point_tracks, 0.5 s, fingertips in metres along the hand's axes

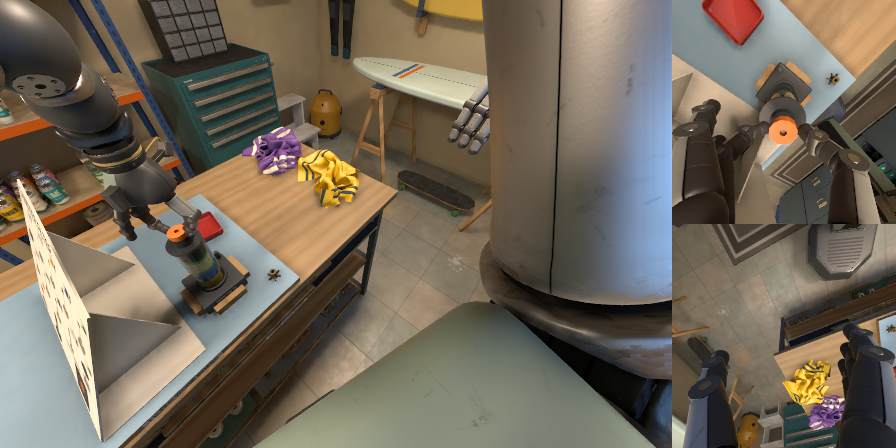R 288 -174 444, 0 67 75, -87 37 -33, 126, tips 0 -75 145, 23 74 147, 0 74 147, -23 74 147. L -297 8 450, 0 65 76, 99 9 -8, 31, tips 0 25 145, 23 -78 145, 0 -24 146, -23 -78 145. Base. Camera 579, 0 -66 -75
0: (531.5, 49.6, 0.355)
1: (516.4, 119.0, 0.469)
2: (464.4, 138.3, 0.420)
3 thumb: (0.000, -0.075, 0.145)
4 index: (0.023, 0.074, 0.147)
5 middle: (0.000, 0.074, 0.147)
6 ring: (-0.023, 0.074, 0.147)
10: (134.8, 175.7, 0.359)
11: (188.4, 228.7, 0.448)
12: (162.3, 226.3, 0.452)
13 thumb: (0.000, 0.025, 0.145)
14 index: (0.023, -0.078, 0.145)
15 middle: (0.000, -0.024, 0.146)
16 ring: (-0.023, -0.078, 0.145)
base: (0.000, 0.000, 0.000)

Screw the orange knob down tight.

0: (531.4, 49.6, 0.355)
1: (516.3, 118.9, 0.468)
2: (464.3, 138.3, 0.420)
10: (135.4, 177.1, 0.359)
11: (188.2, 218.8, 0.466)
12: (162.0, 239.4, 0.433)
13 thumb: (0.000, 0.029, 0.145)
14 index: (0.023, -0.092, 0.137)
15 middle: (0.000, -0.027, 0.146)
16 ring: (-0.023, -0.092, 0.138)
